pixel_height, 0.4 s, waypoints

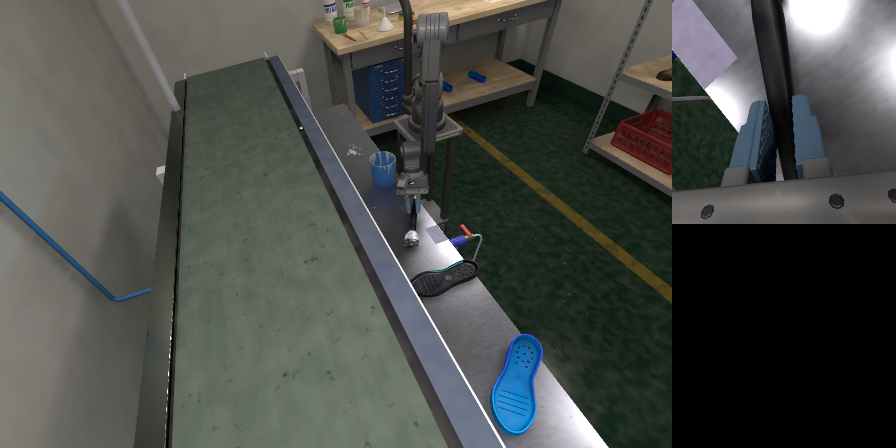R 140 770 814, -1 86 -51, -97 11 21, 16. Camera 802, -10 70 71, 99 14 0

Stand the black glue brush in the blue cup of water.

R417204075498504490484
